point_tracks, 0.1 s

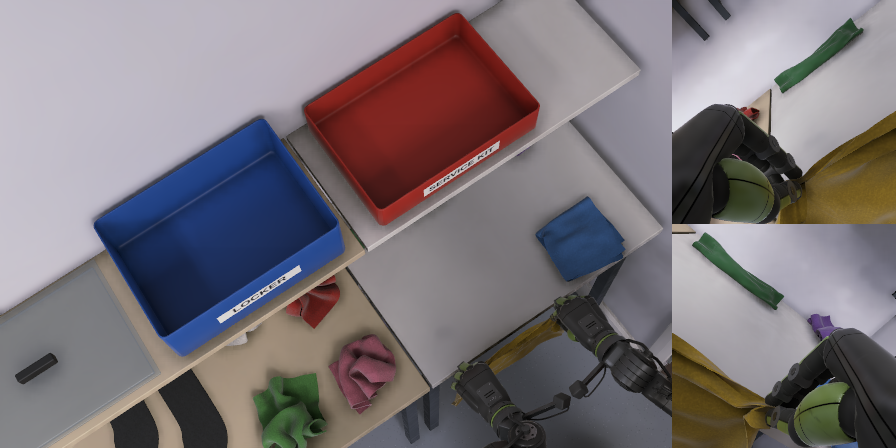R 448 189 1908, -13 2 99, -53 -85 -5, 0, tips 14 39 125, 21 51 126, 4 53 127, -13 47 121, -27 49 109. L 273 301 1879, -13 3 99, 54 84 5, 0, tips 15 -41 124, 22 -54 126, 3 -50 124, -13 -47 122, -28 -49 109. Base. Camera 1932, -10 -37 -92
0: (580.7, 322.0, 1.789)
1: (560.1, 321.1, 1.908)
2: (555.0, 312.7, 1.907)
3: (0.014, 0.039, 0.125)
4: (0.021, 0.051, 0.126)
5: (0.004, 0.053, 0.127)
6: (-0.013, 0.047, 0.121)
7: (-0.027, 0.049, 0.109)
10: (490.3, 383.4, 1.760)
11: (475.3, 379.0, 1.880)
12: (469.9, 370.6, 1.879)
13: (0.015, -0.041, 0.124)
14: (0.022, -0.054, 0.126)
15: (0.003, -0.050, 0.124)
16: (-0.013, -0.047, 0.122)
17: (-0.028, -0.049, 0.109)
base: (0.000, 0.000, 0.000)

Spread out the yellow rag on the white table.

0: (581.4, 321.7, 1.788)
1: (560.8, 320.8, 1.908)
2: (555.7, 312.4, 1.907)
3: (0.019, 0.071, 0.111)
4: (0.019, 0.033, 0.118)
5: (0.005, 0.042, 0.121)
6: (-0.013, 0.048, 0.121)
10: (491.0, 383.1, 1.760)
11: (475.8, 378.8, 1.880)
12: (470.5, 370.4, 1.879)
13: (0.019, -0.070, 0.110)
14: (0.019, -0.035, 0.118)
15: (0.005, -0.045, 0.122)
16: (-0.013, -0.047, 0.121)
17: (-0.027, -0.049, 0.109)
